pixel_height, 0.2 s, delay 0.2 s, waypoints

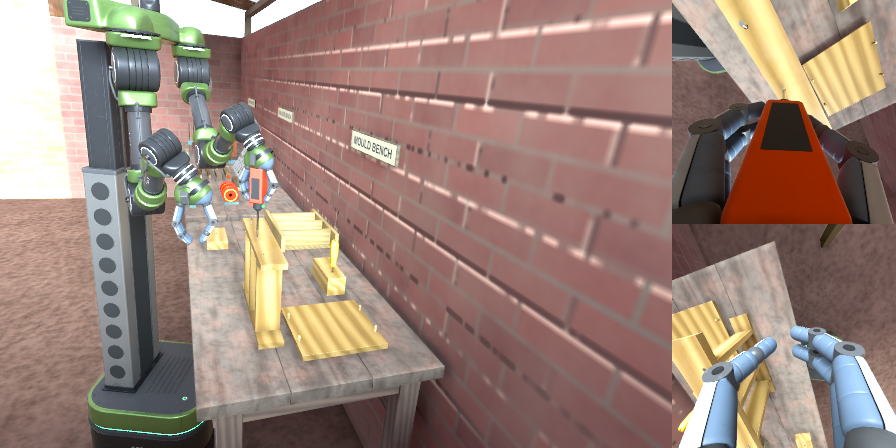R -327 404 1022, 6 99 -11, -99 4 -15, 16, tips 0 -17 146, 12 16 147, -12 16 147. L -207 344 1244, 1 100 1, 95 0 -30, 35, tips 0 26 144, 12 -26 146, -12 -26 146. Base. Camera 745, 3 31 95, 100 -8 0

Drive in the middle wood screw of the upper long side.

R195237341500500500499t500500500i500499500m500500500 L257200387501502502486t500466484i500526491m500527490 B500500500
